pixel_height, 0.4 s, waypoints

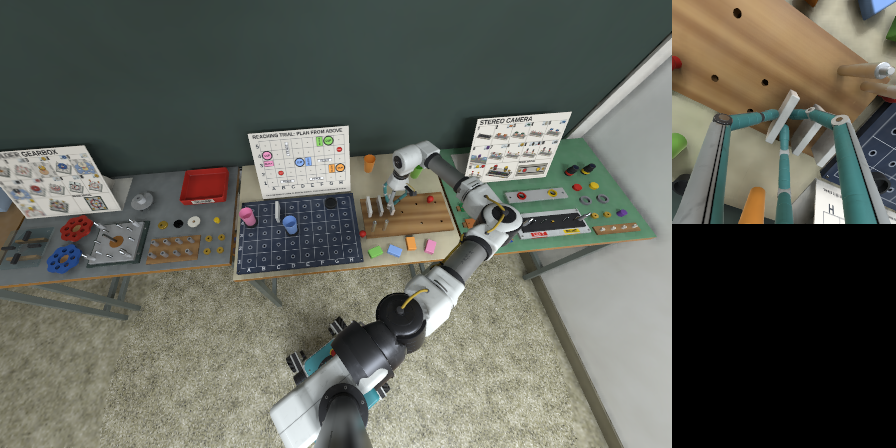R 240 978 616, 0 100 0, -99 0 -10, 18, tips 0 -16 200, 12 8 200, -13 8 199. Base. Head -36 62. Camera 1031, 0 89 46, 100 0 0

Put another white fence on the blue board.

R390201060500500500505t500526489i469481484m530482485 E501500
